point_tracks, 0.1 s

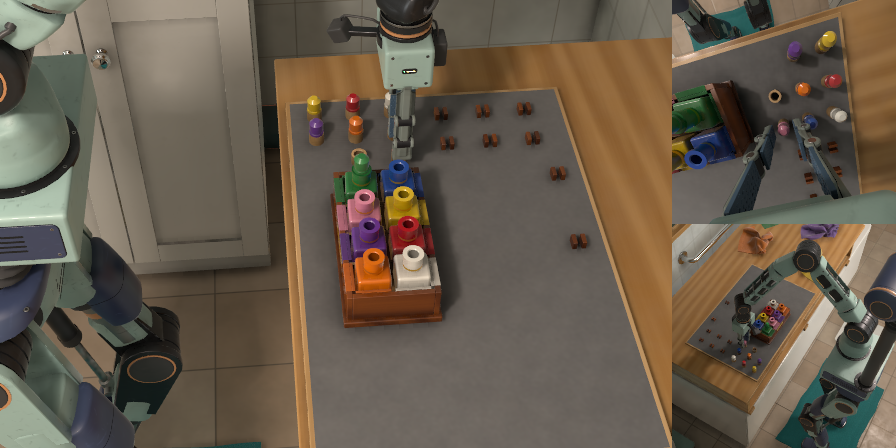R 86 -120 1401, 1 66 75, -8 -75 65, 33. Base. Camera 1037, 0 -65 -76
0: (402.6, 64.9, 1.311)
1: (401.5, 147.6, 1.384)
2: (396.6, 120.3, 1.418)
base: (0.000, 0.000, 0.000)

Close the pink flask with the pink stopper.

0: (402.3, 68.5, 1.315)
1: (401.3, 150.8, 1.388)
2: (396.5, 123.5, 1.423)
